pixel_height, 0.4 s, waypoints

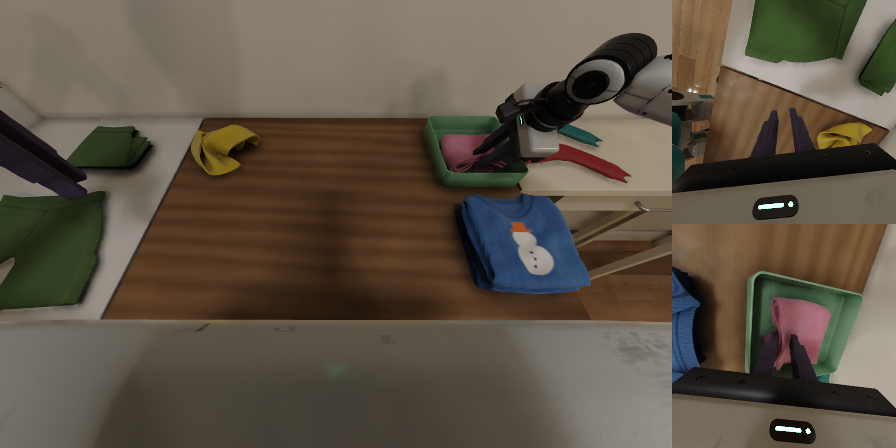R 354 380 425, 1 92 40, 0 -40 92, 22. L -391 248 225, 0 100 4, -50 -3 87, 22. Base. Head 0 58. Camera 422, 0 85 53, 100 0 0

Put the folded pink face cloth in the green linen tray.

R481156045501500500500 L070181174 B500500500
